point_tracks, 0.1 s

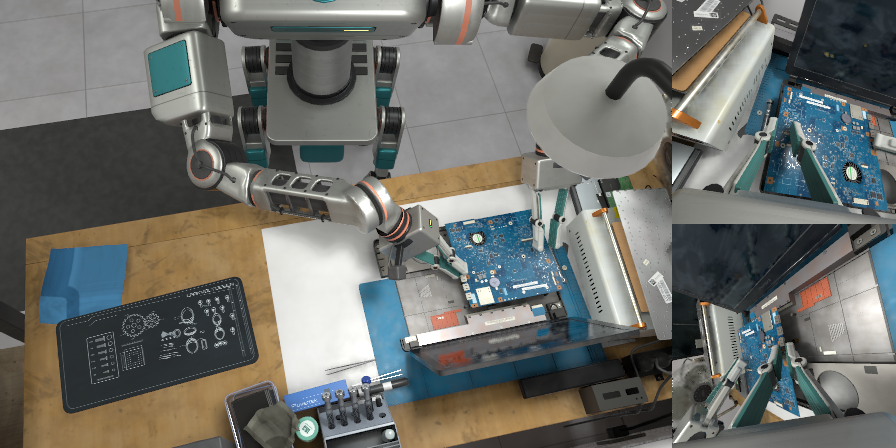R 237 87 1142, 70 46 55, -71 41 57, 8. L 423 32 1165, 6 93 37, -97 14 -20, 23. Camera 1135, 3 -41 -91
0: (417.6, 240.5, 1.076)
1: (461.5, 264.7, 1.133)
2: (449.5, 270.0, 1.150)
10: (549.7, 181.9, 1.121)
11: (535.9, 240.4, 1.161)
12: (555.0, 237.2, 1.169)

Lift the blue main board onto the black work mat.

0: (415.7, 240.4, 1.075)
1: (459.3, 264.6, 1.133)
2: (448.1, 269.6, 1.148)
10: (546.2, 182.3, 1.120)
11: (533.4, 240.6, 1.160)
12: (550.1, 238.0, 1.167)
